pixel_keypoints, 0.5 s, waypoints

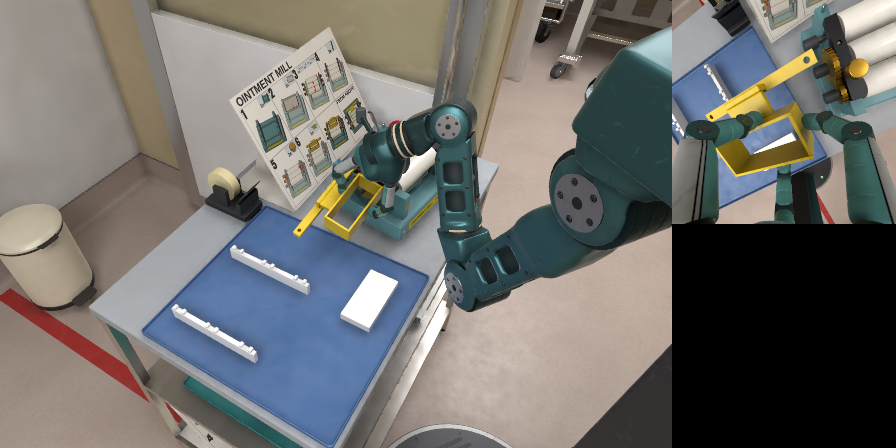R 52 -60 927, -26 48 84, 96 19 19, 56, tips 0 -37 151, 28 16 151, -34 20 152. Base. Camera 825, 0 -70 -72

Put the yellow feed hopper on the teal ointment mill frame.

R534332572507377579535385570t499519494i487494495m523479489 B500500500
